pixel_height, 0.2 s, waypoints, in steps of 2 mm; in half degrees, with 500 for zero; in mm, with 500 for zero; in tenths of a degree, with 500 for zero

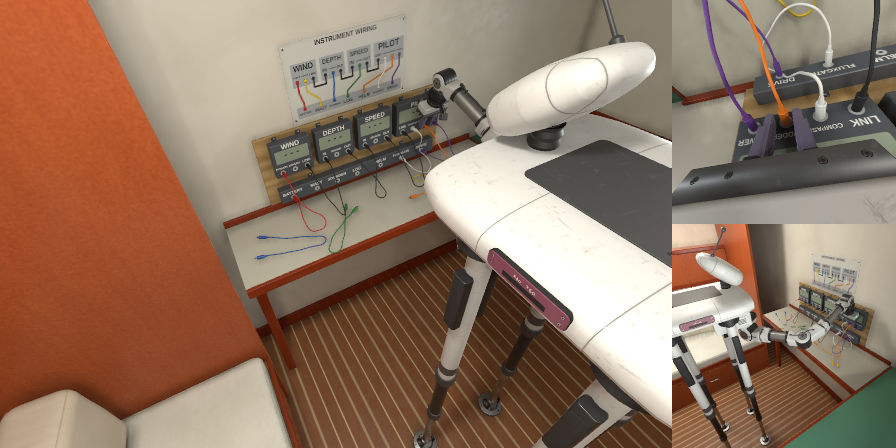R 286 710 1304, -17 91 37, -90 1 -43, 25. Base. Camera 1705, -7 68 73, 99 11 0

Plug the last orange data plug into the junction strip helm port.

R426120505500499500500
